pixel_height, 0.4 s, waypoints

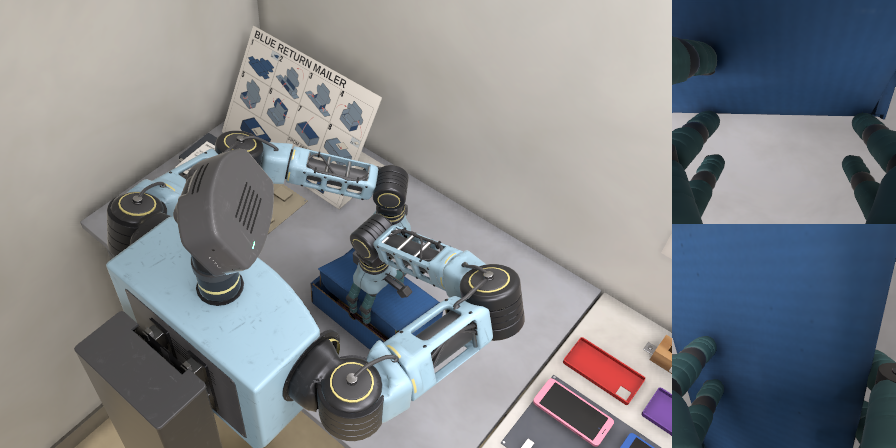R 80 1310 894, 6 100 7, -69 9 -72, 87, tips 19 -56 132, 19 47 135, -19 47 135, -19 -56 132. L 117 1320 1023, 5 100 5, -73 0 68, 94, tips 18 56 131, 19 -54 132, -19 -55 132, -19 54 132. Base. Camera 1410, 0 77 64, 100 0 0

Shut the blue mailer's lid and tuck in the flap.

R373298102497500502505t500501501i500508499m500508499r500504501 L389252086500499500501t500500500i500499500m500499500r500501500 B500500500
